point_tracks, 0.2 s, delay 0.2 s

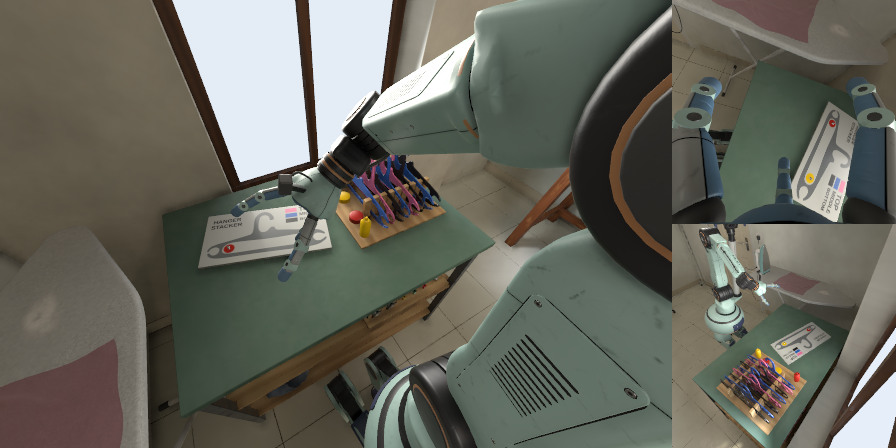R -108 27 443, -66 69 29, -35 -62 70, 142, tips 0 -82 147, 71 41 147, -71 41 147. Base. Camera 668, 0 -66 -75
0: (317.5, 189.5, 0.409)
1: (284.1, 272.1, 0.386)
2: (268.3, 211.8, 0.500)
3: (0.000, -0.082, 0.147)
4: (0.071, 0.041, 0.147)
5: (-0.071, 0.041, 0.147)
base: (0.000, 0.000, 0.000)

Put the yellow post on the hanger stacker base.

0: (318.2, 188.8, 0.411)
1: (285.0, 270.9, 0.388)
2: (269.0, 211.3, 0.502)
base: (0.033, -0.053, -0.081)
